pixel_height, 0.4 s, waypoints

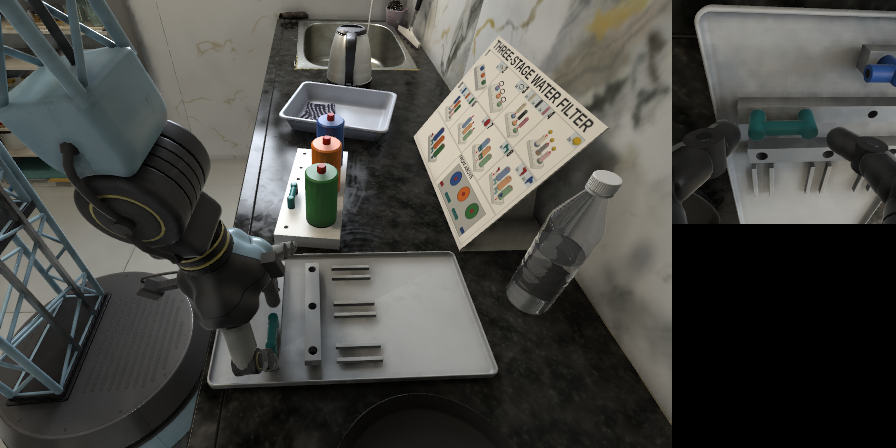R -80 456 270, 25 96 9, -5 -9 100, 69, tips 0 -47 176, 30 124 157, 0 45 178, -30 125 157. Base. Camera 516, 2 69 72, 100 -3 0

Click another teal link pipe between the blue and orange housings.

R269328049500500500499t500500500i500500500m500499500r500499500
